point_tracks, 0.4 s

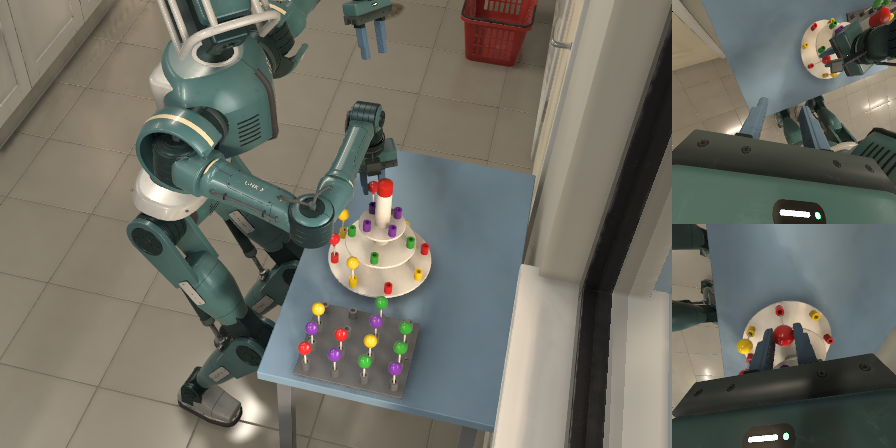R 85 -84 2066, 10 68 73, 98 -17 3, 26. L 87 -395 2077, 17 91 39, -71 38 -59, 44. Base. Camera 1577, 2 -69 -72
0: (368.9, 147.0, 1.979)
1: (362.5, 187.9, 2.065)
2: (382.4, 184.4, 2.067)
10: (364.9, -2.8, 2.030)
11: (363.2, 53.8, 2.058)
12: (382.6, 46.1, 2.096)
base: (0.000, 0.000, 0.000)

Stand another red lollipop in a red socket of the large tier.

0: (368.3, 153.6, 1.993)
1: (367.6, 193.0, 2.080)
2: (376.7, 191.4, 2.080)
10: (364.9, -2.8, 2.030)
11: (363.2, 53.8, 2.058)
12: (382.5, 46.1, 2.096)
